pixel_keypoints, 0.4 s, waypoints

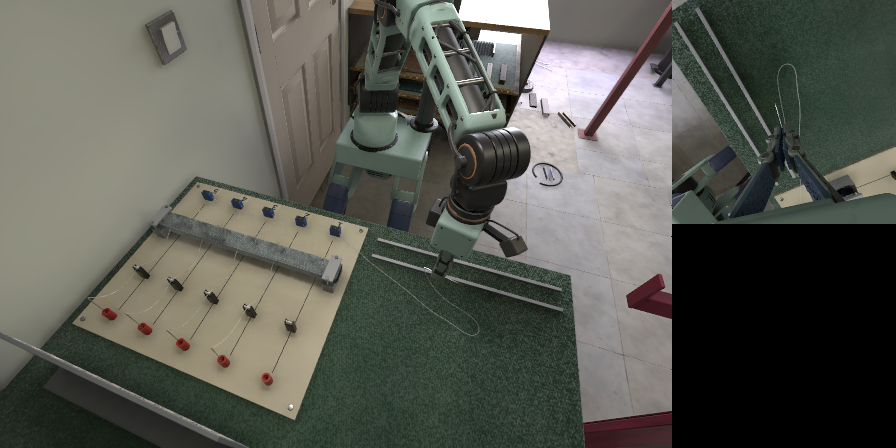R 202 90 633, 2 62 78, -53 67 -52, 0. Base. Camera 644, -2 -62 -78

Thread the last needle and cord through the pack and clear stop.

R558498530556553520546556531 B500500500
